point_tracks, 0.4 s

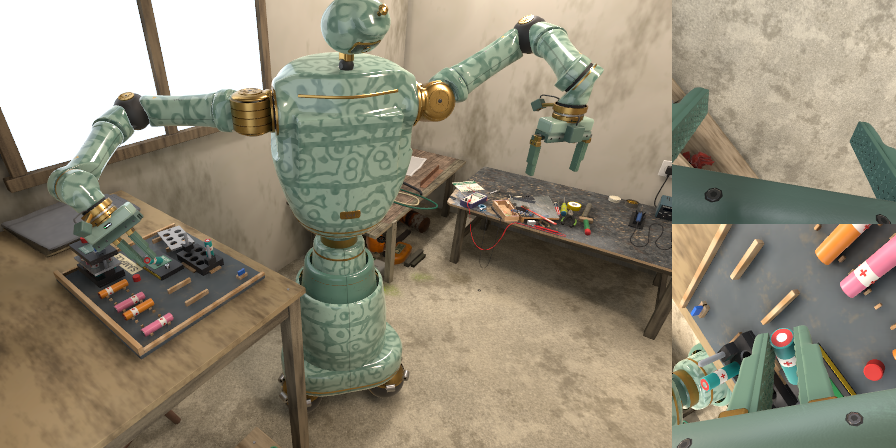R -436 77 926, 56 75 36, -79 61 -5, 17. L 524 -136 976, 0 86 50, 98 -11 17, 110. Base. Camera 629, 0 -86 -50
0: (104.9, 217.3, 0.883)
1: (151.4, 251.7, 0.927)
2: (138.4, 261.6, 0.925)
10: (565.9, 117.4, 0.916)
11: (575.4, 164.7, 0.987)
12: (527.7, 169.1, 0.965)
base: (0.000, 0.000, 0.000)

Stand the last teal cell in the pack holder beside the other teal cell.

0: (124.3, 210.0, 0.923)
1: (174.1, 234.7, 0.958)
2: (169.4, 241.1, 0.946)
10: (566.0, 117.5, 0.916)
11: (575.5, 164.7, 0.987)
12: (527.7, 169.1, 0.965)
